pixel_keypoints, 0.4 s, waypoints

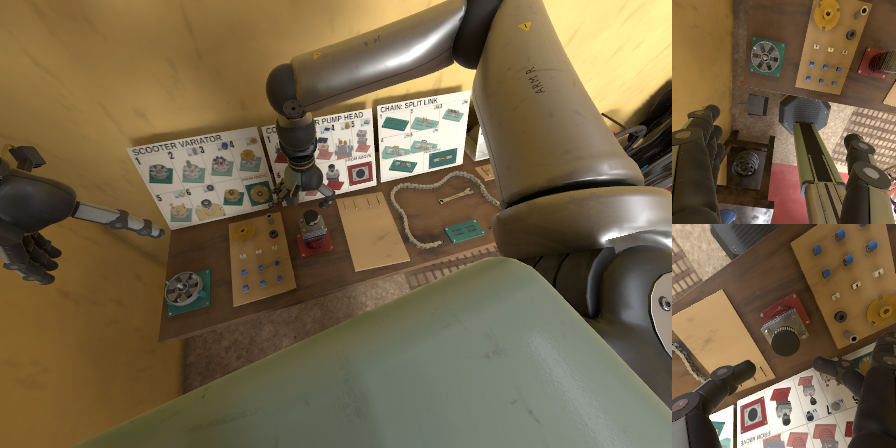R -76 -55 628, 0 54 84, -99 -12 7, 56, tips 0 -38 134, 23 98 134, 0 36 136, -23 103 129. L -370 36 357, 0 55 84, 92 -33 21, 126, tips 0 76 145, 23 -74 147, 0 -74 147, -23 -74 147. Base. Head -23 57. Camera 741, 0 -54 -84

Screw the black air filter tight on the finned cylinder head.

R466409399484465416458461416t500500500i500505495m500501499r500500500 B500500500
